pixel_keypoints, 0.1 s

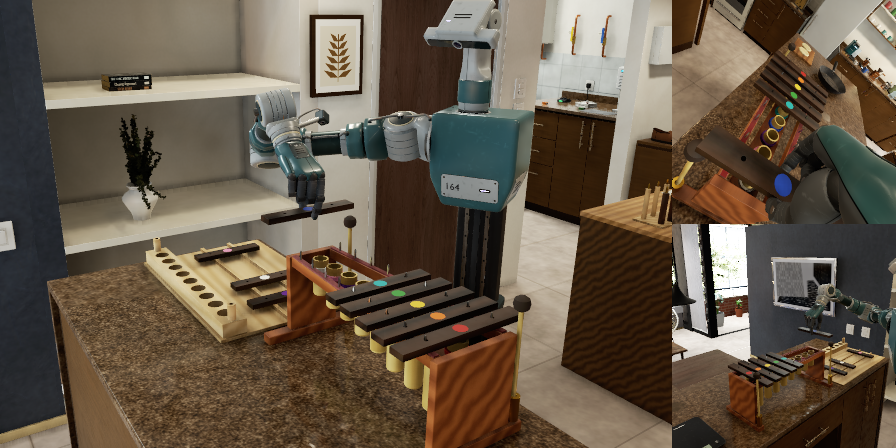R -54 -28 1307, 0 95 31, 54 26 -80, 15, tips 15 26 124, 15 67 125, 7 45 63, -10 43 56, -22 42 51. Base. Camera 663, 1 -95 -32

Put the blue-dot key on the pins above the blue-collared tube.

R490403463488491459493495468t501516496i502483495m500500500r500500500l500500500 B500500500
